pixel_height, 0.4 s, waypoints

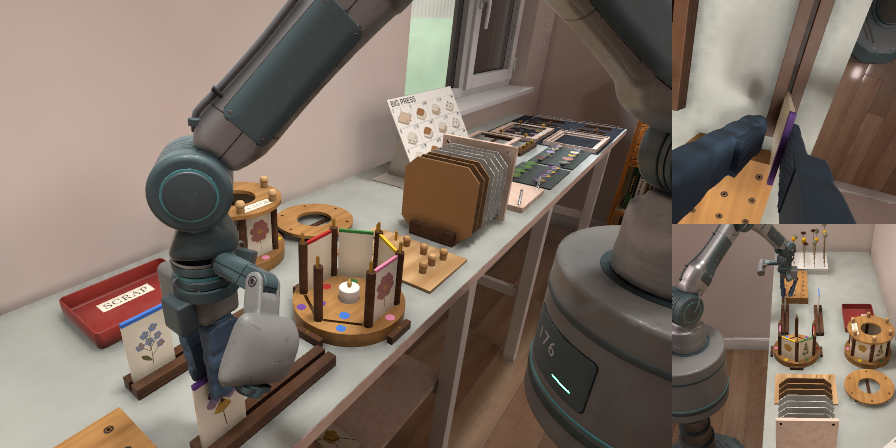R -130 392 391, 1 100 0, 77 -1 -64, 18. Base. Camera 496, 1 43 90, 100 -2 0

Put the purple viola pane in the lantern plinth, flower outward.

R219382101500500500482 B500500500
